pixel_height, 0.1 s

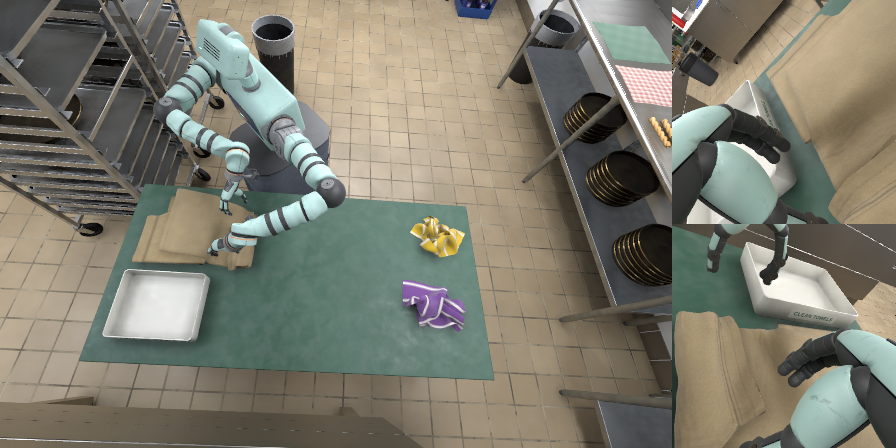R -305 1013 541, 20 96 -19, -69 0 -72, 60, tips 13 3 104, 18 76 105, 3 76 105. L -317 1013 363, 0 100 0, 100 0 5, 60, tips 13 -3 105, 18 -76 106, 3 -75 106. Base. Camera 1147, 6 90 43, 100 -7 0

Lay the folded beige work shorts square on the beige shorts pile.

R236205141500500500501t500500500i500500500m500500500 L225250142500500500501t500500500i500500500m501500500 B500500500
